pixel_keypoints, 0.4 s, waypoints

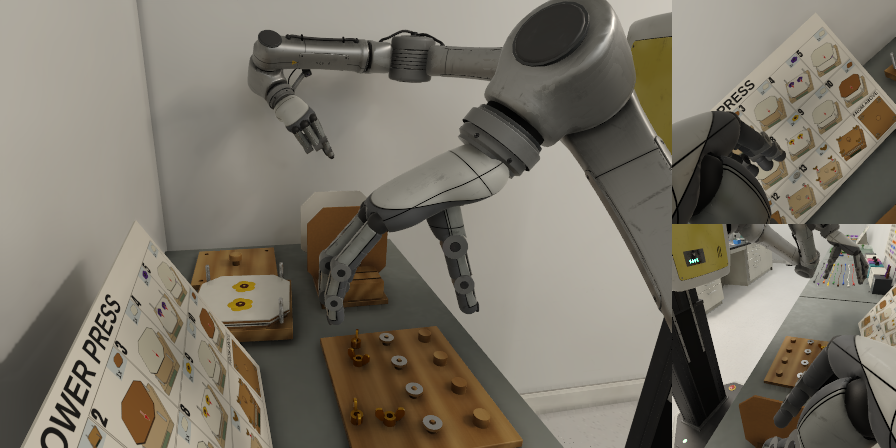R -18 -162 965, 55 75 37, 18 32 -93, 3, tips 16 36 134, 17 65 136, 7 47 80, -11 43 72. L 61 68 402, -1 94 33, 100 0 5, 104, tips 9 10 133, 25 -112 135, 6 -113 135, -11 -113 131. Base. Camera 454, 2 -94 -33

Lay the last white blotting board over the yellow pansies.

R470366546498427548501431543t500500500i500501500m499500500r500500501 L573417500629605500498608500 B500500500
